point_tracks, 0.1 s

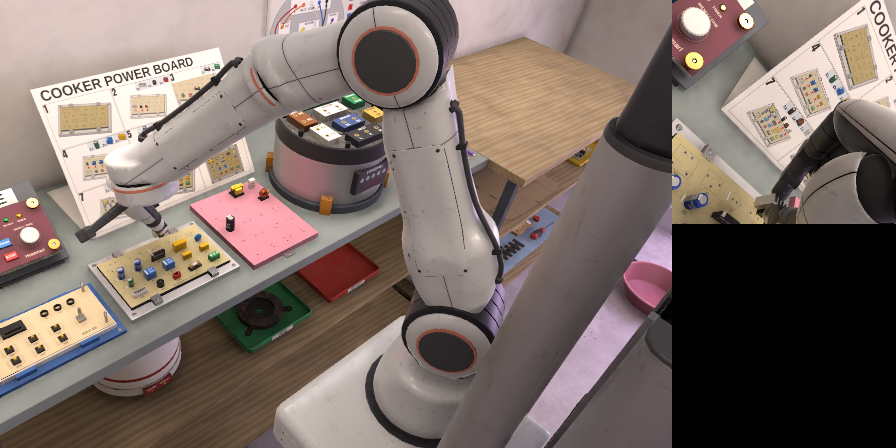R -339 -2 1026, 11 53 84, -63 -62 48, 0, tips 21 54 176, 23 80 177, 9 64 89, -14 61 80, -31 59 72. Base. Camera 780, 15 -76 -64
0: (127.8, 183.9, 0.925)
1: (157.7, 225.1, 1.021)
2: (152.7, 218.5, 1.031)
3: (0.021, 0.054, 0.176)
4: (0.023, 0.080, 0.177)
5: (0.009, 0.064, 0.089)
6: (-0.014, 0.061, 0.080)
7: (-0.031, 0.059, 0.072)
base: (0.000, 0.000, 0.000)

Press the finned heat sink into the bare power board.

0: (106.2, 188.3, 0.911)
1: (138.1, 229.9, 1.007)
2: (133.2, 223.2, 1.016)
3: (0.022, 0.068, 0.171)
4: (0.025, 0.067, 0.172)
6: (-0.015, 0.060, 0.080)
7: (-0.030, 0.059, 0.073)
